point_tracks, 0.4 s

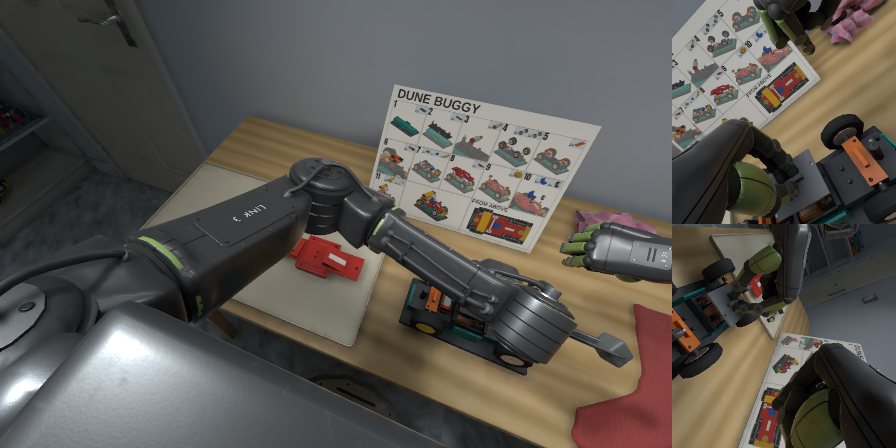R 419 67 520, 1 14 99, -94 -34 5, 0, tips 21 44 80, 17 48 124, 6 43 75, -10 40 66, -22 39 60. L 267 141 529, 0 55 83, -40 76 -51, 2, tips 15 -39 125, 24 -56 126, 7 -56 125, -10 -43 57, -22 -42 52. Base. Head 22 55. Camera 624, 0 -58 -82
0: (638.3, 259.6, 0.401)
1: (574.9, 262.5, 0.519)
2: (563.9, 258.6, 0.520)
3: (0.021, 0.044, 0.080)
4: (0.017, 0.048, 0.124)
5: (0.006, 0.043, 0.075)
6: (-0.010, 0.040, 0.066)
7: (-0.022, 0.039, 0.060)
10: (515.9, 273.5, 0.429)
11: (481.1, 306.0, 0.524)
12: (482.9, 295.2, 0.535)
13: (0.015, -0.039, 0.125)
14: (0.024, -0.056, 0.126)
15: (0.007, -0.056, 0.125)
16: (-0.010, -0.043, 0.057)
17: (-0.022, -0.042, 0.052)
base: (0.000, 0.000, 0.000)
head: (0.388, 0.955)

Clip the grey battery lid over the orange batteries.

0: (638.4, 259.7, 0.401)
1: (575.0, 262.6, 0.519)
2: (564.0, 258.6, 0.520)
3: (0.021, 0.045, 0.080)
4: (0.017, 0.047, 0.125)
5: (0.006, 0.044, 0.075)
10: (511.1, 273.0, 0.429)
11: (479.4, 307.0, 0.522)
12: (481.1, 296.9, 0.532)
13: (0.016, -0.047, 0.122)
14: (0.023, -0.050, 0.124)
15: (0.006, -0.052, 0.124)
